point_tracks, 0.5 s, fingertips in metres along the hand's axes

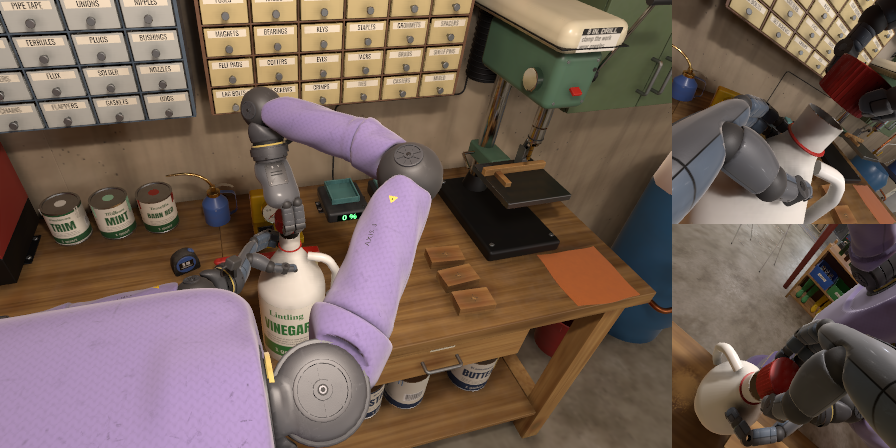R -89 -12 837, -7 65 76, 33 73 -60, 38, tips 17 12 105, 26 66 107, 7 66 107. L -99 62 904, 92 6 38, 26 64 -73, 61, tips 17 -3 106, 26 -80 107, 7 -80 107. Camera 918, 4 -76 -64
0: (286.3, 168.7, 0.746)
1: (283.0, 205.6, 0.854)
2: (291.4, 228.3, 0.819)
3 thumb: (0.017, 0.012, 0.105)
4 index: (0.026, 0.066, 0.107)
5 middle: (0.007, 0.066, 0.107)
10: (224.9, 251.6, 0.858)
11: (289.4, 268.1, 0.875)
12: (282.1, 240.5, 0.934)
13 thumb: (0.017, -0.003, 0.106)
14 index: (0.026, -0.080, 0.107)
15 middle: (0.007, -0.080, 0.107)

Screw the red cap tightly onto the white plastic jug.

0: (290.4, 178.2, 0.758)
1: (286.4, 215.7, 0.862)
2: (292.5, 232.8, 0.836)
3 thumb: (0.017, 0.026, 0.103)
4 index: (0.026, 0.056, 0.105)
5 middle: (0.007, 0.061, 0.106)
10: (225.1, 252.1, 0.860)
11: (288.7, 265.9, 0.882)
12: (282.7, 243.5, 0.930)
13 thumb: (0.015, -0.030, 0.103)
14 index: (0.026, -0.060, 0.105)
15 middle: (0.008, -0.070, 0.106)
